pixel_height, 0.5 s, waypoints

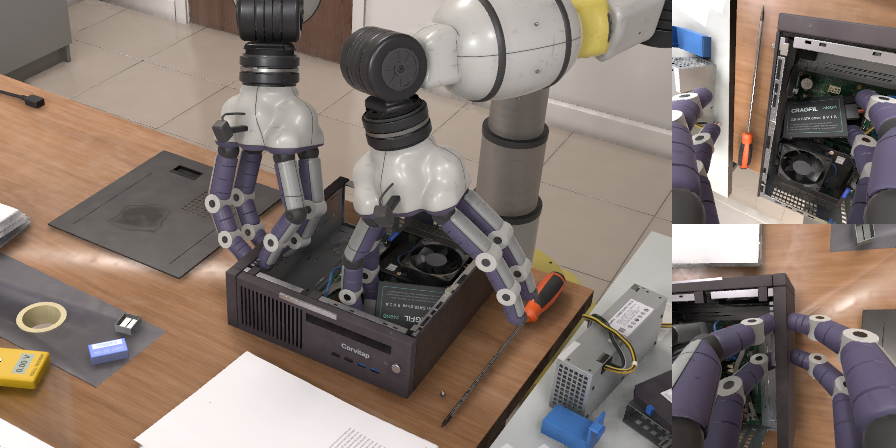R -81 850 1225, -1 93 -37, -84 19 51, 9, tips 28 -19 234, 29 16 232, -29 19 232, -29 -7 232. L 157 850 1116, 26 95 -14, -88 30 36, 202, tips 30 115 234, 29 -115 234, -29 -116 235, -29 112 235. Camera 930, 1 55 84, 100 -2 0

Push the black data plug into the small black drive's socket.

R266249079498501499491t501532484i501464481m501465483r501533482 L437297079505499499499t500500500i500500500m500500500r500500501
